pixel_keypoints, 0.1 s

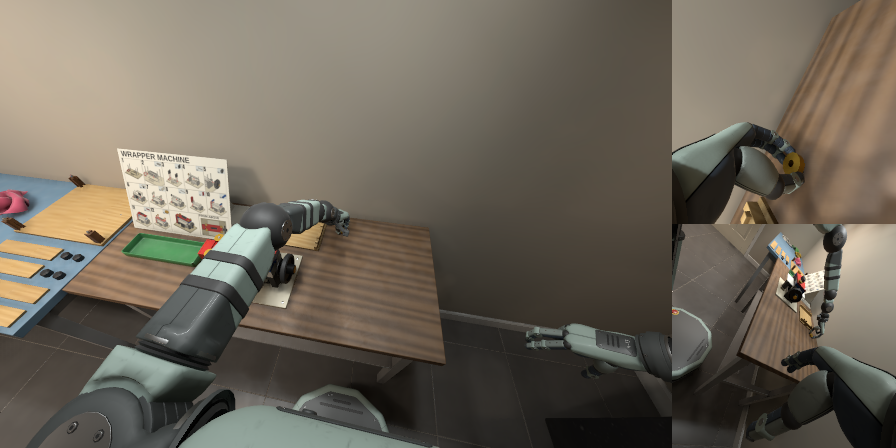R 429 258 433, 0 66 75, -81 -44 38, 79, tips 13 -7 104, 20 85 106, 5 85 105, -9 34 55. L 22 22 869, 0 66 75, -53 64 -56, 20, tips 12 -23 104, 21 -56 106, 5 -55 104, -8 -34 51. Base. Camera 685, 0 -66 -75

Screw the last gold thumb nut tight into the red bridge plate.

R777672499753726497688672502t500500500i500499500m500500500r500500500 L502471474500508481503502473t501486496i499509498m500504498r500500498
